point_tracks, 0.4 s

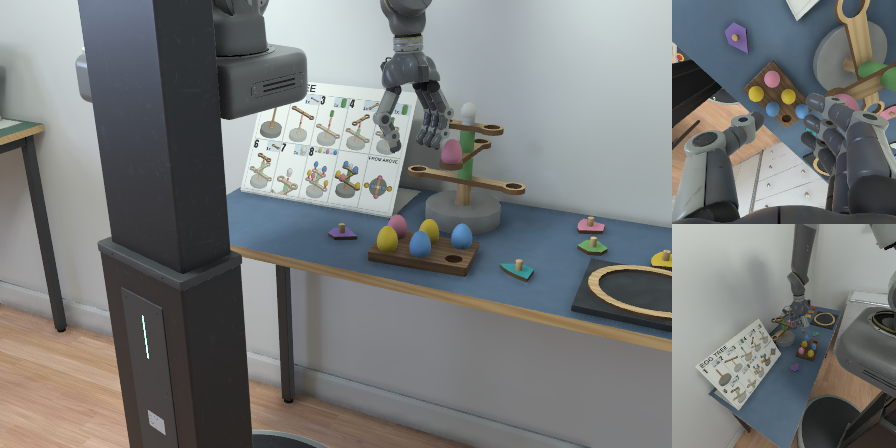R 156 -175 1506, 7 95 30, 91 -18 36, 53, tips 0 -39 176, 30 37 178, 0 37 178, -30 38 178. Base. Camera 668, -1 -92 -39
0: (408.7, 78.5, 1.470)
1: (395.3, 140.2, 1.493)
2: (426.7, 135.1, 1.519)
3: (0.000, -0.039, 0.176)
4: (0.030, 0.037, 0.178)
5: (0.000, 0.037, 0.178)
6: (-0.030, 0.038, 0.178)
base: (0.000, 0.000, 0.000)

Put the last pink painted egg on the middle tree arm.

0: (397.1, 93.5, 1.471)
1: (393.5, 156.4, 1.483)
2: (412.8, 146.9, 1.537)
3: (0.000, -0.040, 0.176)
6: (-0.030, 0.037, 0.178)
